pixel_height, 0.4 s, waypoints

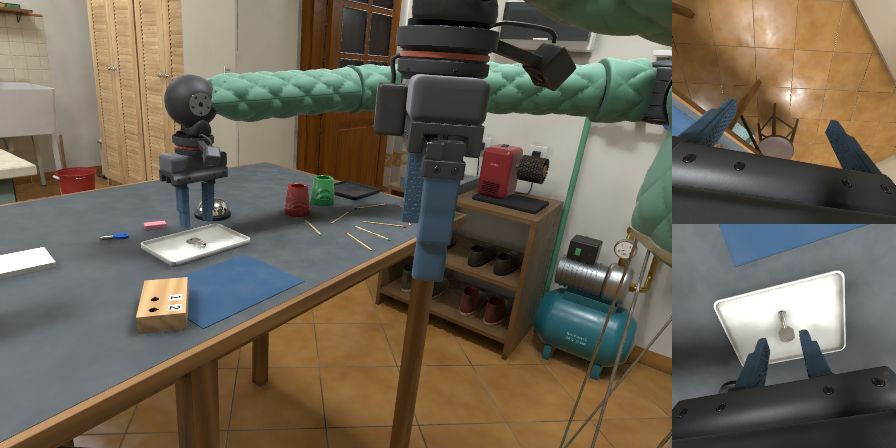R -240 291 804, 0 100 0, -65 0 -76, 37. L 77 126 346, 0 100 0, -7 0 -100, 110. Camera 349, 2 34 94, 100 -7 0

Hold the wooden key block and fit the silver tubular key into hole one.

R195218054500500500500 L419231222
